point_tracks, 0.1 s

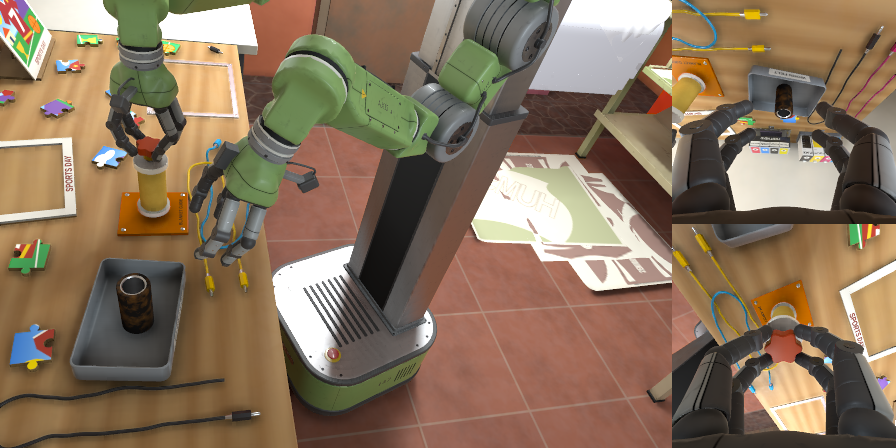R -307 -130 850, -18 70 69, -98 -22 -4, 23, tips 18 -19 148, 18 19 147, -18 20 147, -18 -20 147. L -166 8 696, -57 67 49, 26 70 -66, 69, tips 19 43 146, 18 -42 146, -18 -42 146, -18 43 146. Base. Camera 706, 18 -71 -68
0: (142.6, 78.0, 0.767)
1: (160.7, 146.5, 0.851)
2: (135.0, 140.7, 0.849)
3: (0.018, -0.019, 0.148)
4: (0.018, 0.019, 0.147)
5: (-0.018, 0.020, 0.147)
6: (-0.018, -0.020, 0.147)
10: (255.1, 164.8, 0.637)
11: (214.7, 253.8, 0.666)
12: (207.8, 206.5, 0.725)
13: (0.019, 0.043, 0.146)
14: (0.018, -0.042, 0.146)
15: (-0.018, -0.042, 0.146)
16: (-0.018, 0.043, 0.146)
base: (0.000, 0.000, 0.000)

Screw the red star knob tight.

0: (142.8, 77.9, 0.768)
1: (154.5, 146.6, 0.848)
2: (140.8, 140.3, 0.852)
3: (0.018, -0.014, 0.145)
4: (0.018, 0.013, 0.144)
5: (-0.018, 0.014, 0.144)
6: (-0.018, -0.012, 0.144)
10: (255.1, 164.7, 0.637)
11: (214.7, 253.8, 0.666)
12: (207.8, 206.4, 0.725)
15: (-0.018, -0.043, 0.146)
